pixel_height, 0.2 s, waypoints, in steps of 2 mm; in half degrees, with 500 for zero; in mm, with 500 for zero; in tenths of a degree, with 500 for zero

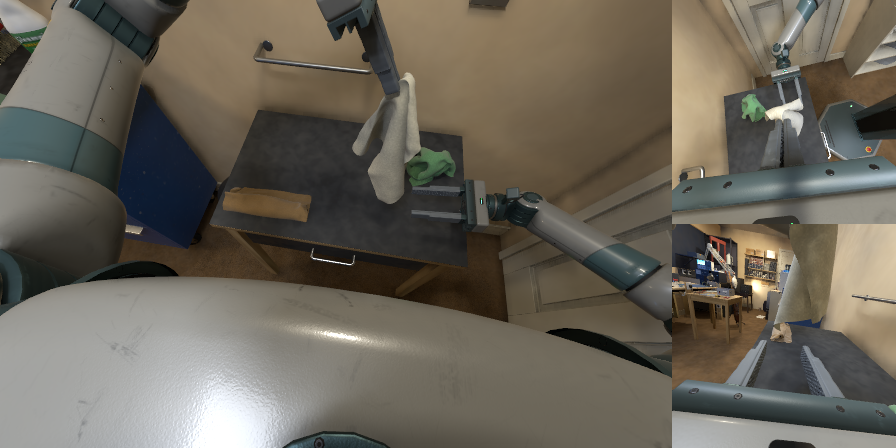R 213 577 325, -98 14 16, 16 -1 99, 61. L 91 274 379, 49 87 -8, -24 4 -97, 2. Base. Camera 1471, 0 91 41, 100 0 0

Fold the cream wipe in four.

R415201447 L389082598510518498498 B500500500
